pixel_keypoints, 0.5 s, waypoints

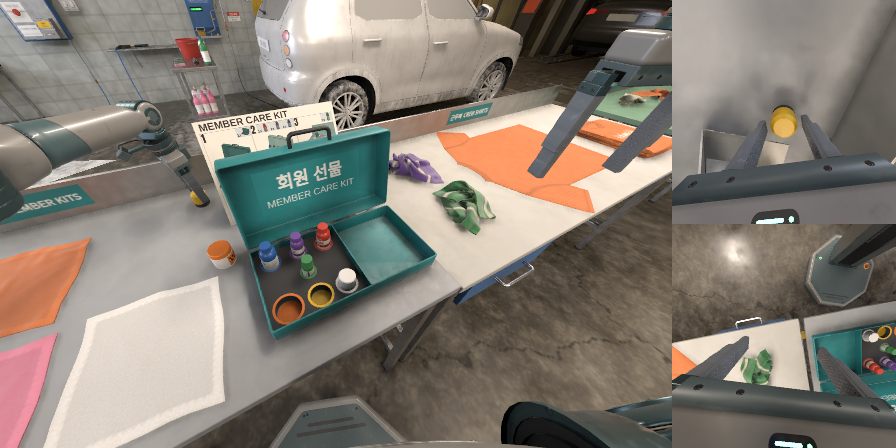R 393 -95 363, 0 71 70, -99 8 -9, 128. L -459 -101 750, 9 63 77, -75 -47 47, 64. Base. Head -7 45. Camera 1350, 0 -71 -71

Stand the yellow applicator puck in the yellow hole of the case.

R813283500 L340409500358447497368461503 B500500500
